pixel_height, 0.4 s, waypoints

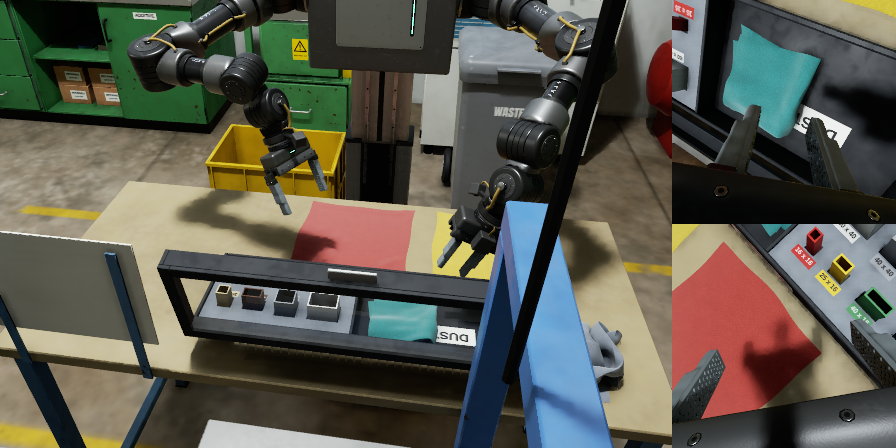R -71 696 1038, 36 89 -29, -63 0 -78, 110. L 231 733 851, -42 91 3, 91 42 -6, 40. Base. Camera 884, 0 60 80, 100 0 0

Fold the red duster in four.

R304197182502497502485 L449260149503492498506 B500500500
